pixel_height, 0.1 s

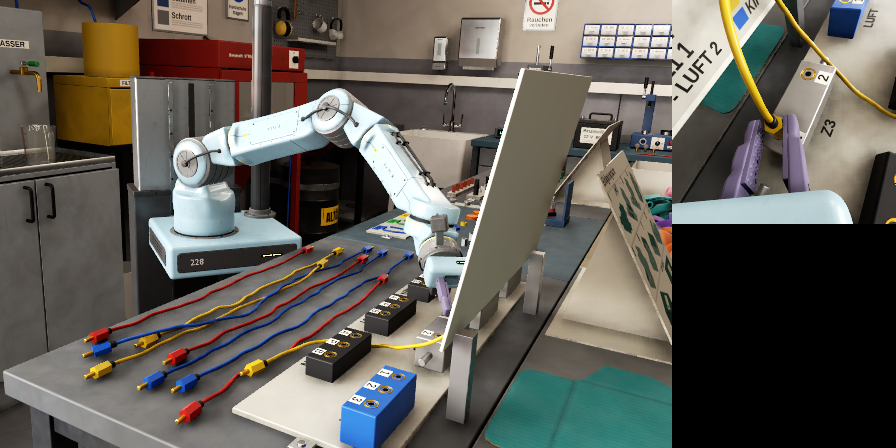R 184 325 831, 5 46 -88, -100 0 -6, 19. Camera 393, 1 24 97, 100 -4 0

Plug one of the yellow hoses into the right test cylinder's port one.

R450303071500500500509
